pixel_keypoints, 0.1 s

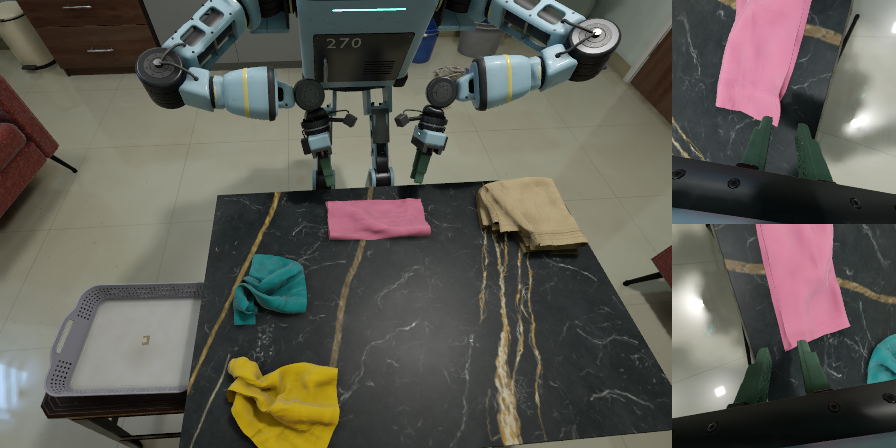R -16 -115 896, 23 88 42, 4 42 -90, 30. L 210 -123 910, -18 90 40, -6 -41 91, 27. Base. Camera 1471, 1 -58 -81

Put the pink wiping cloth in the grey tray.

R482352477494416489492428483 L595348475578413488584424482
